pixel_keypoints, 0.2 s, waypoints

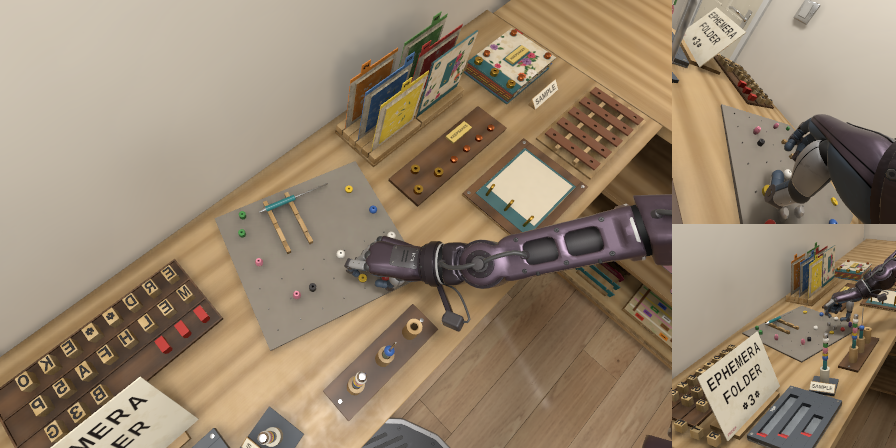R 47 90 703, -38 37 85, -88 -41 -22, 18, tips 14 17 90, 14 59 92, 5 37 62, -8 34 55, -18 33 50. Camera 737, 3 -43 -90

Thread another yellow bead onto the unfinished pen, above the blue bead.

R544538541537581538515564552t499498500i500497499m500500499r500500499l500500499
